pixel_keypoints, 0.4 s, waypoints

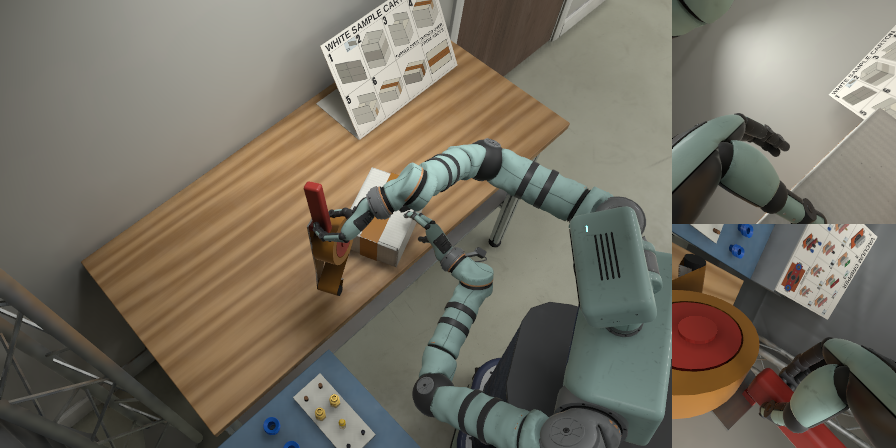R -26 -3 1214, -80 -13 58, -39 85 -35, 16, tips 14 24 104, 16 53 105, 3 51 105. L 196 5 1490, -56 -26 79, 40 74 53, 70, tips 13 6 105, 17 -74 107, 3 -78 106. Base. Camera 1419, -4 -49 -87

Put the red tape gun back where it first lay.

R535509500488490498483503502t500526490i500479491m500494498 L609543431587556440568508447t500500499i501491499m500494500 B500500500
